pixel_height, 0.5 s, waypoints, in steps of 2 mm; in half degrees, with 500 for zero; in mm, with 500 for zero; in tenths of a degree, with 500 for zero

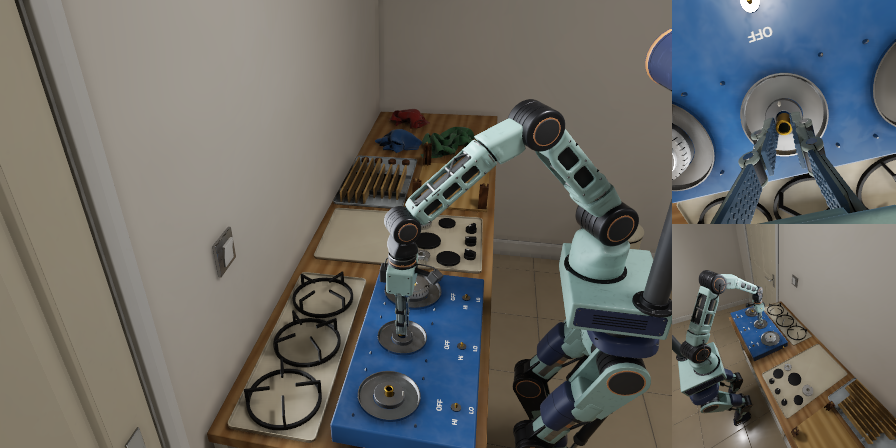R 117 914 1037, 1 100 0, -26 0 -97, 19. Base. Camera 1886, -3 51 86, 100 5 0

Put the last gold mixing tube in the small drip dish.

R402324483500500502481 B500501500
